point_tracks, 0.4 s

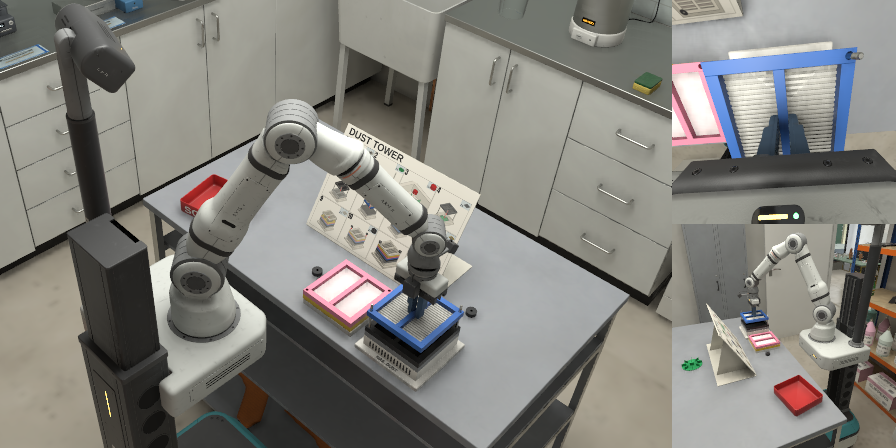R 179 193 1802, -5 76 65, 73 47 -49, 11. Base. Camera 2283, 6 -76 -65
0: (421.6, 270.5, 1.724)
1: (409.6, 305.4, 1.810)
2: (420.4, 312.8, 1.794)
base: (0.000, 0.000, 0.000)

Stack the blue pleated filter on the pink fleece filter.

0: (418.6, 242.9, 1.690)
1: (407.0, 280.2, 1.774)
2: (416.7, 286.6, 1.761)
